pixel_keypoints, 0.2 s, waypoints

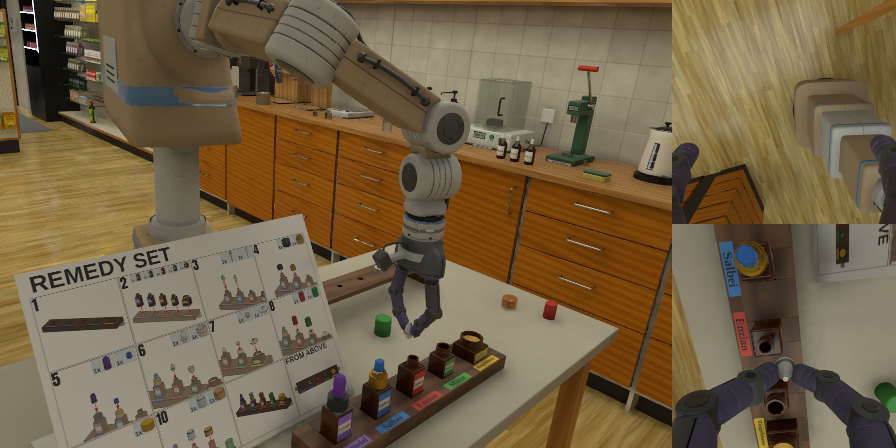R 116 154 843, -7 94 34, -56 -31 76, 7, tips 0 -11 146, 0 12 146. L -194 -431 1589, -7 94 33, 47 32 -82, 126, tips 0 75 146, 0 -74 147. Base. Camera 547, 6 -94 -33

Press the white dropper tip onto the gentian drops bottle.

R588557486583669489574660483t500511495i500484493 L434213500442281500424274500 B500500500
